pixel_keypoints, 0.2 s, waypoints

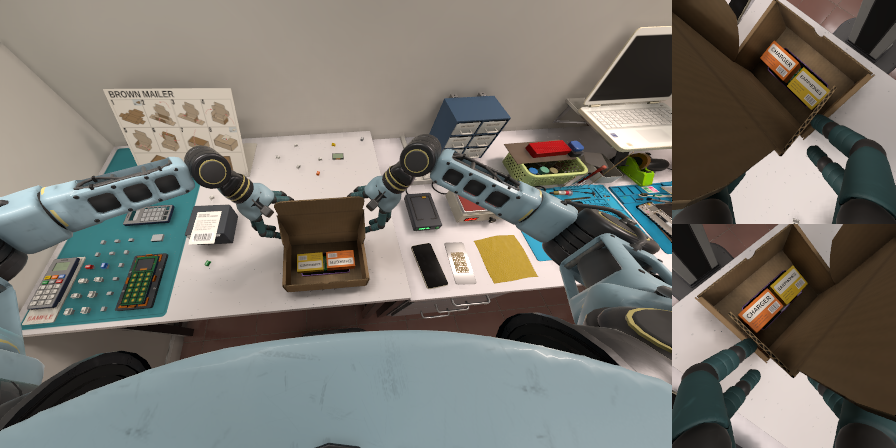R 66 -21 598, -45 51 73, -72 -69 4, 51, tips 19 -34 131, 19 33 131, -19 33 131, -19 -34 131. L -139 -8 588, 46 45 77, -62 78 -9, 51, tips 19 34 131, 19 -33 131, -19 -33 131, -19 33 131. Base. Camera 1486, 0 -49 -87

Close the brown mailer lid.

R555470502531514511515490490t500501500i500500500m500500500r500500500 L410483501441523512456495490t500499500i500500500m500500500r500500500 B500500500
